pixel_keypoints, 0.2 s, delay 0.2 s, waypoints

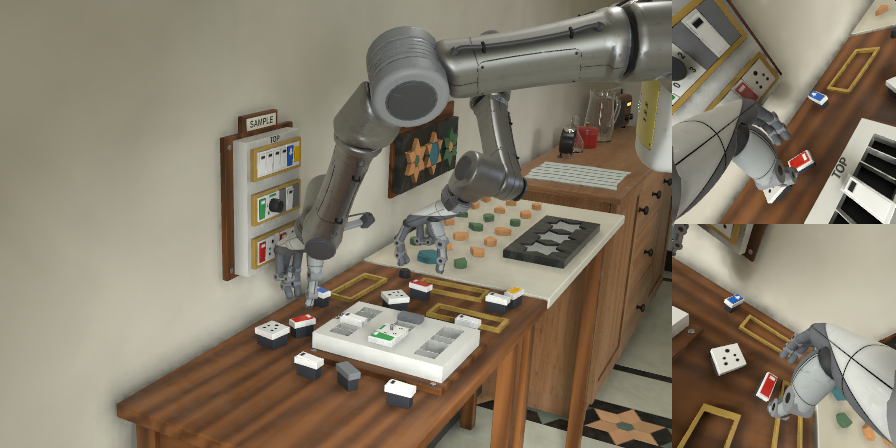R 176 80 1701, -2 96 29, -78 -19 59, 68, tips 12 9 134, 25 93 135, 7 93 135, -11 43 71. L -63 131 1513, -2 96 29, 54 25 -81, 45, tips 14 -20 134, 26 -81 135, 7 -82 135, -10 -43 71. Camera 647, 2 -96 -29

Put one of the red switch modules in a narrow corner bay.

R587473500604563499565549501t500500500m500500500r500500499 L466517500473617501457602498t500498500i500502500m500502500r500500499
